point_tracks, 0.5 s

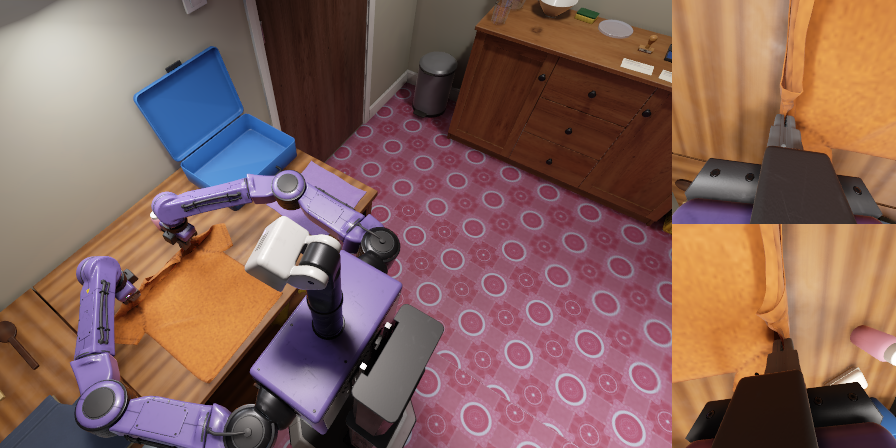R -486 65 1208, -14 52 84, -88 -46 14, 3. L -603 211 1119, -7 44 89, 77 60 -23, 2. Base. Camera 1085, -3 -55 -83
0: (175.5, 223.9, 1.106)
1: (186.7, 244.9, 1.206)
2: (181.0, 241.6, 1.209)
10: (114.2, 281.9, 1.012)
11: (134.8, 296.4, 1.116)
12: (130.0, 291.6, 1.122)
base: (0.000, 0.000, 0.000)

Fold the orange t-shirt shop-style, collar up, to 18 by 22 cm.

0: (172.2, 224.3, 1.143)
1: (178.7, 243.0, 1.244)
2: (174.4, 237.6, 1.248)
10: (112.5, 281.5, 1.045)
11: (129.8, 291.8, 1.155)
12: (123.0, 288.8, 1.154)
